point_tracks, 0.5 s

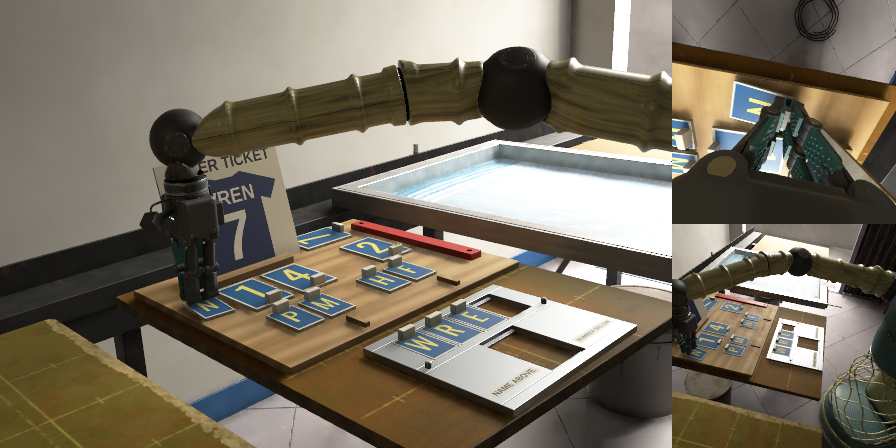R -210 97 1187, 6 95 30, -59 -21 78, 9. Base. Camera 471, -5 -95 -30
0: (188.4, 211.5, 1.151)
1: (202.0, 289.2, 1.176)
2: (193.4, 284.1, 1.199)
base: (0.000, 0.000, 0.000)

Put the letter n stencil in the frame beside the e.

0: (198.6, 188.7, 1.139)
1: (210.7, 266.9, 1.167)
2: (204.5, 263.6, 1.183)
